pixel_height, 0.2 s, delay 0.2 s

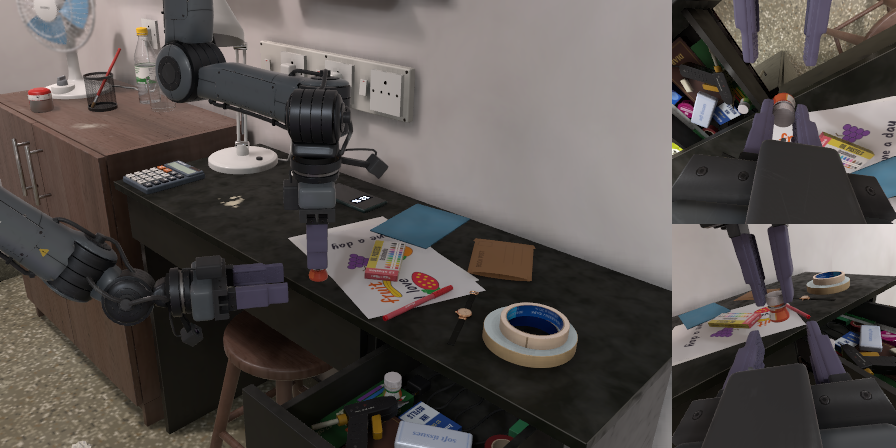R -86 476 838, 98 0 19, 19 0 -98, 50. L -27 439 855, 0 100 0, -5 0 100, 24. Base. Camera 660, 0 41 91, 100 0 0

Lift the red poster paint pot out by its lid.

R301275188500500500500 L316254221500500500476 B500500500
